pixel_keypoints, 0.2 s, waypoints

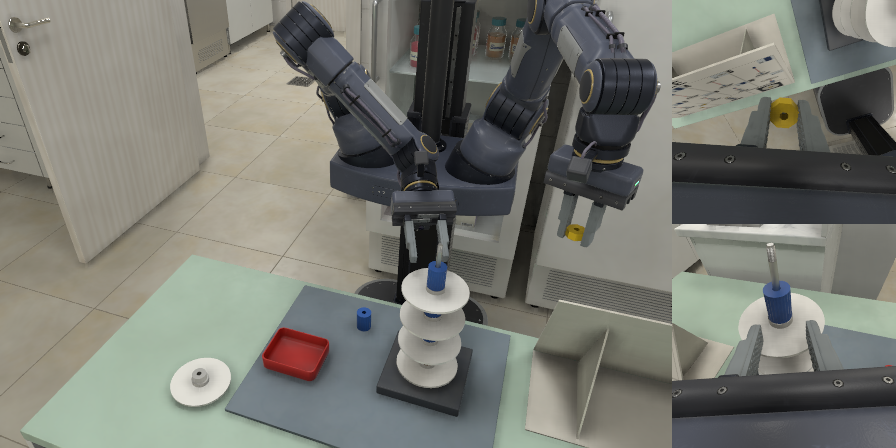R 160 51 930, 2 83 -55, -100 2 0, 43. L 356 13 800, 2 83 56, -72 -38 58, 25. Base. Camera 824, -2 -83 -56

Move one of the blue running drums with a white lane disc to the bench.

R588466492613550491577552491 L757404500731508491744515509 B500500500
